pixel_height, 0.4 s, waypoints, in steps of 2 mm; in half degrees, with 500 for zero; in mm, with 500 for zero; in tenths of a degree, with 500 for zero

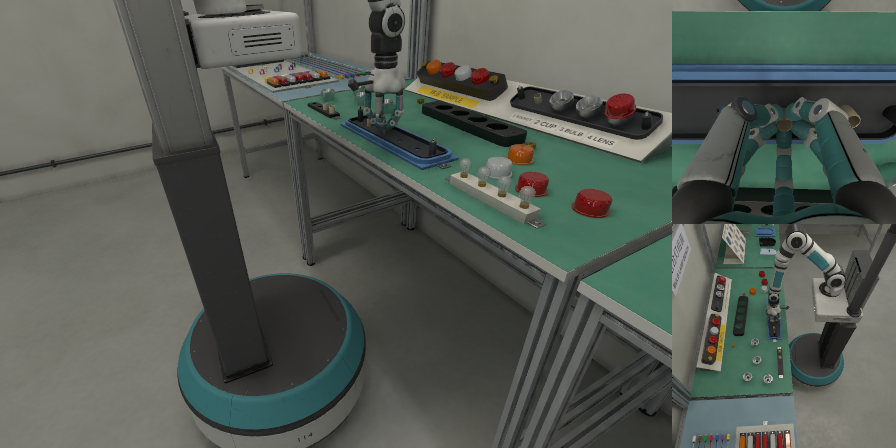R 119 329 1036, 0 100 0, 45 0 89, 14, tips 0 -15 145, 15 -5 146, 9 12 145, -9 12 146, -14 -5 145. Base. Camera 1167, -3 53 85, 100 6 0

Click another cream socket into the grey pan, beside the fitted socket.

R384124417500500500486t500506497i490502495m495494496r507492495l508503496 B500500500
